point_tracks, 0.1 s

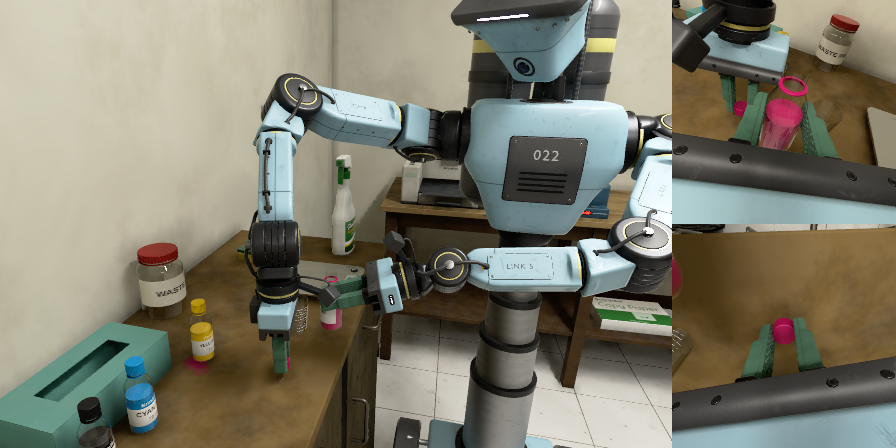R -90 226 760, 0 94 34, -4 34 -94, 22. L -13 127 788, -97 24 11, 3 -33 94, 36. Camera 500, 0 -94 -33
0: (277.9, 294.7, 0.720)
1: (283.0, 350.8, 0.780)
2: (279.2, 366.5, 0.741)
10: (395.5, 281.0, 0.775)
11: (328.2, 288.7, 0.814)
12: (326.7, 304.5, 0.761)

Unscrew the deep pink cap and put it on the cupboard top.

0: (277.6, 301.9, 0.724)
1: (281.8, 361.3, 0.774)
2: (280.0, 368.8, 0.755)
10: (395.4, 280.8, 0.775)
11: (328.0, 289.9, 0.810)
12: (326.8, 302.9, 0.766)
